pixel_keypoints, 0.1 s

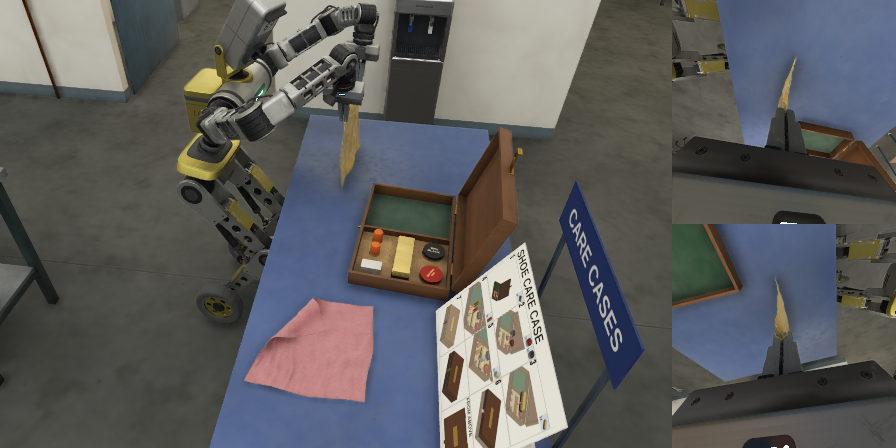R 23 -320 1530, 2 56 83, -98 -17 13, 2. L 74 -474 1707, -9 88 46, 98 17 -13, 2. Base. Camera 1037, 3 -75 -66

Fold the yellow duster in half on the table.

R513282487514330489510329488 L531220489528278489525276488 B500500500
